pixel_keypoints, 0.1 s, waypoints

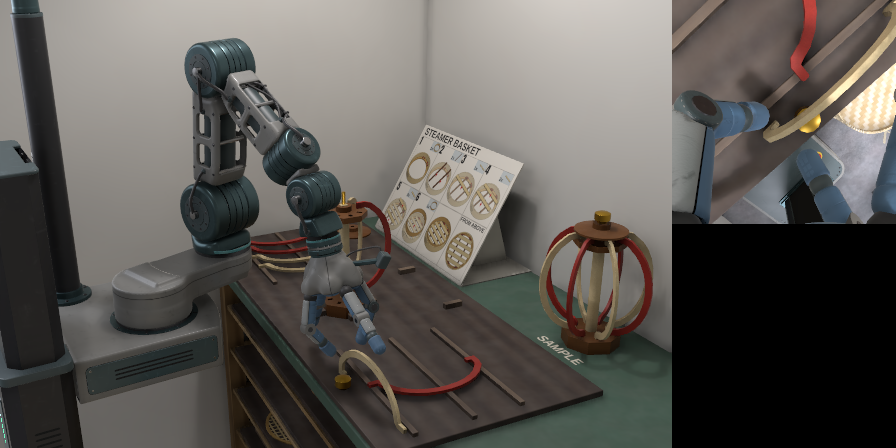R 16 202 1387, 20 96 17, -87 26 -42, 40, tips 0 -30 157, 124 0 138, 0 29 157, -124 0 138. Base. Camera 753, -2 -94 -35

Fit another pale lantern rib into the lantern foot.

R497585513523679509490692506t500499500i499500501m500500500r500500500 B500500500
